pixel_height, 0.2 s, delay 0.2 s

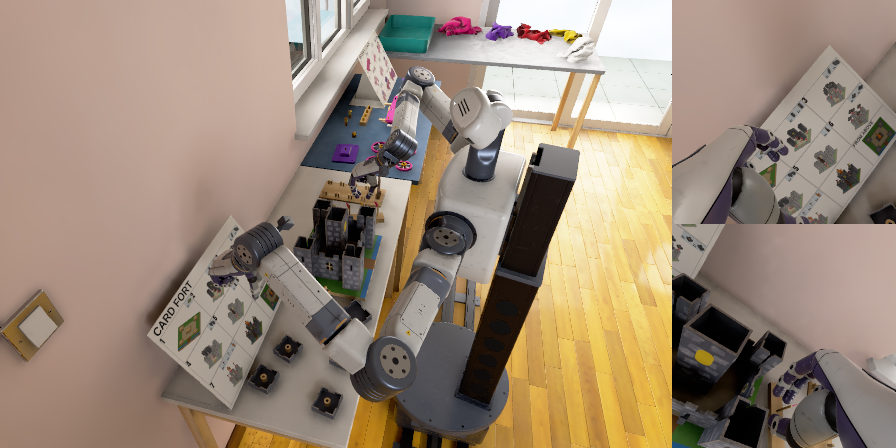R 70 846 1121, 0 100 2, -93 -1 37, 18, tips 15 30 124, 24 63 125, 7 63 125, -10 40 66, -21 39 60. L -235 763 671, 0 100 0, 83 0 -56, 74, tips 15 -3 124, 24 -91 126, 7 -91 125, -10 -40 66, -21 -39 59. Base. Camera 1060, -1 65 76, 100 2 0

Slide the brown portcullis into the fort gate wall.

R363178199500495500499t500501500i500499501m500500500r500500499l500500500 L239284297500500500499t500500500i500500500m500500500r500500500l500500500 B500500500
